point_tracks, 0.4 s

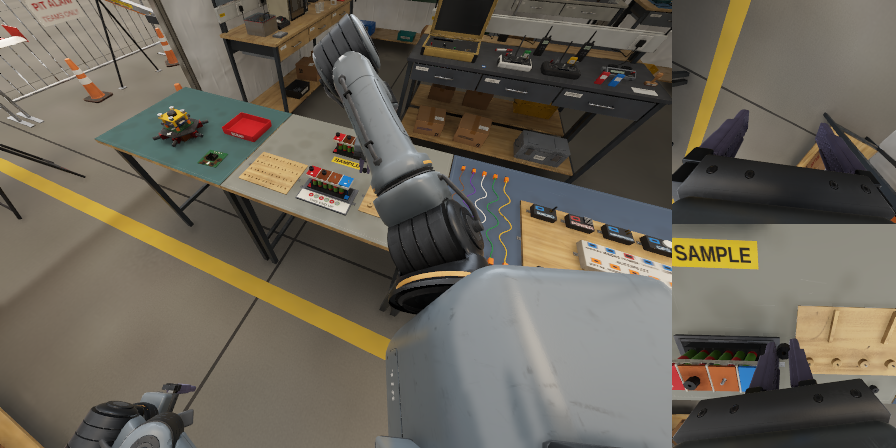R 115 -219 891, 0 57 82, 98 16 -12, 18. L -375 455 531, 0 57 82, -8 82 -57, 94. Base. Head -85 55. Camera 716, 0 -57 -82
0: (367.5, 141.6, 0.792)
1: (359.3, 167.2, 0.893)
2: (368.8, 168.5, 0.888)
10: (141.0, 423.2, 0.433)
11: (164.6, 448.4, 0.499)
12: (187.9, 385.4, 0.564)
base: (0.000, 0.000, 0.000)
head: (-1.490, 0.964)

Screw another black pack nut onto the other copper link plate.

0: (349.5, 138.8, 0.767)
1: (345.3, 166.2, 0.865)
2: (350.5, 165.9, 0.866)
10: (141.0, 423.5, 0.432)
11: (164.7, 448.5, 0.499)
12: (187.9, 385.5, 0.563)
head: (-1.488, 0.964)
